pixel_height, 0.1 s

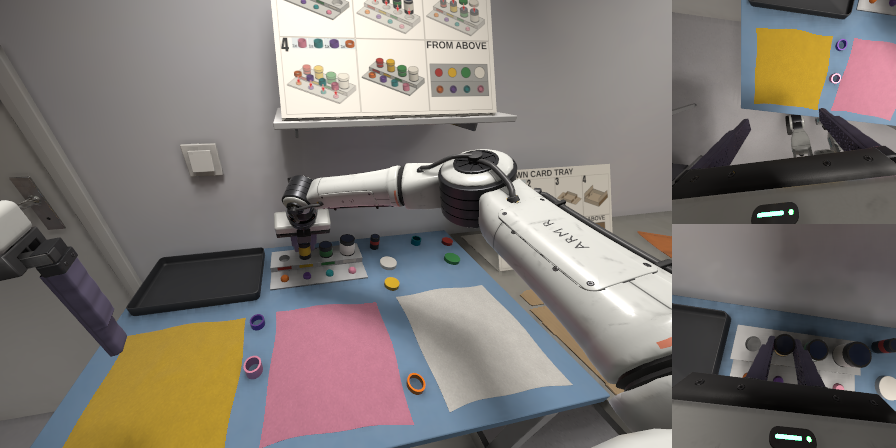R -93 428 564, -9 87 49, 99 0 17, 34. L -310 251 129, 0 100 0, 91 0 42, 128. Base. Head -25 32. Camera 491, 0 53 85, 100 0 0

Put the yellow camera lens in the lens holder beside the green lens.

R304246058500500500466 L028366240 B500500500 E501501
